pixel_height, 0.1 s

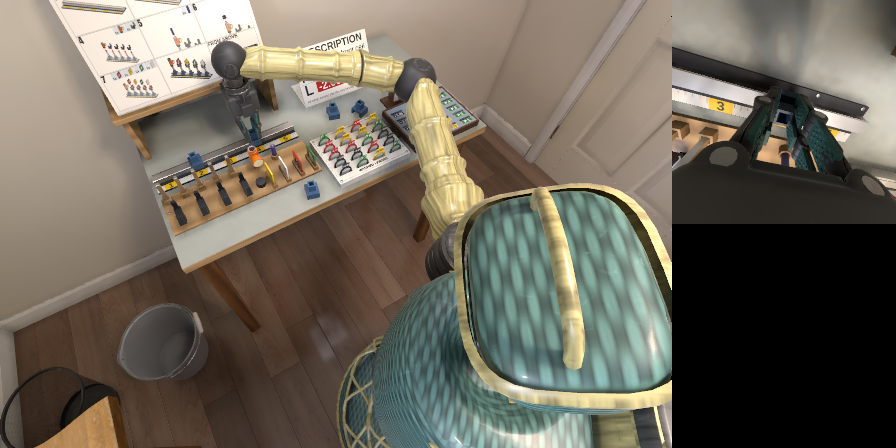R -264 775 787, 1 100 -1, 87 0 49, 20. Base. Camera 817, -1 86 51, 100 1 0

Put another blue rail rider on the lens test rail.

R250130041500500500512 B500500500
